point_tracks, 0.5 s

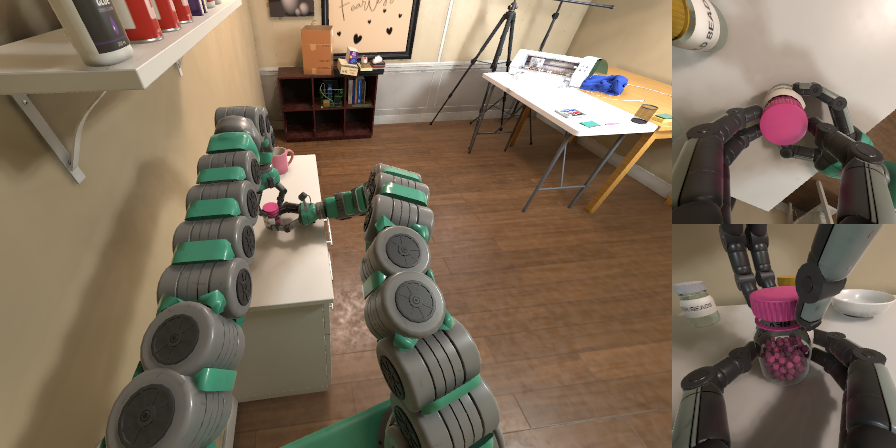R -209 -15 957, -98 19 5, -10 -68 73, 52, tips 0 -34 145, 12 34 146, -12 35 146. L -215 -54 918, 0 73 69, 76 -45 48, 46, tips 0 33 146, 12 -31 147, -12 -29 147. Camera 677, 0 -73 -68
0: (308.1, 211.9, 0.951)
1: (273.3, 225.9, 0.931)
2: (274.6, 212.0, 0.983)
3: (0.000, -0.034, 0.145)
4: (0.012, 0.034, 0.146)
5: (-0.012, 0.035, 0.146)
10: (263.5, 175.8, 0.836)
11: (278.3, 202.4, 0.934)
12: (260.9, 210.8, 0.902)
13: (0.000, 0.033, 0.146)
14: (0.012, -0.031, 0.147)
15: (-0.012, -0.029, 0.147)

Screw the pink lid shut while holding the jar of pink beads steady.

0: (308.2, 211.9, 0.951)
1: (273.5, 224.4, 0.936)
2: (274.5, 213.3, 0.977)
3: (0.000, 0.001, 0.131)
4: (0.012, 0.005, 0.138)
5: (-0.012, 0.006, 0.138)
10: (263.6, 176.0, 0.836)
11: (276.3, 204.3, 0.928)
12: (263.2, 209.1, 0.910)
13: (0.000, -0.004, 0.129)
14: (0.012, -0.002, 0.137)
15: (-0.012, -0.002, 0.137)
